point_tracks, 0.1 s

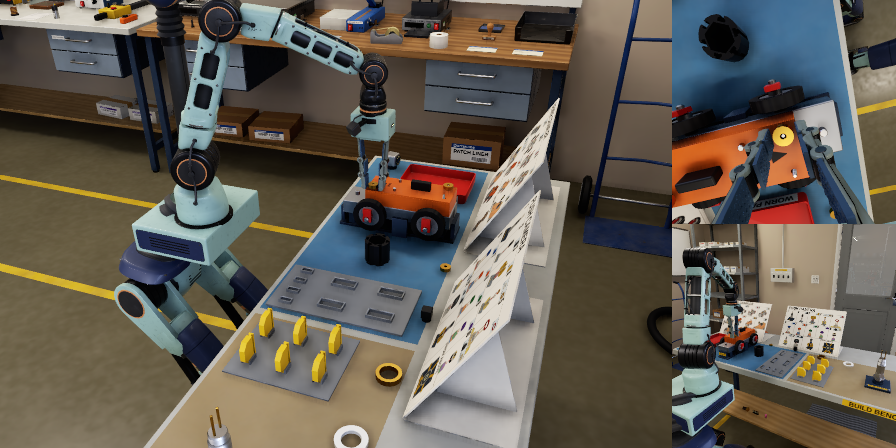R 94 -110 1561, 3 86 51, -93 -16 33, 31. Base. Camera 848, -3 -86 -51
0: (372.2, 134.7, 1.499)
1: (382.2, 180.6, 1.552)
2: (362.8, 177.9, 1.569)
base: (0.000, 0.000, 0.000)

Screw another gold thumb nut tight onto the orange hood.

0: (372.6, 136.0, 1.499)
1: (382.4, 179.6, 1.563)
2: (362.3, 181.2, 1.559)
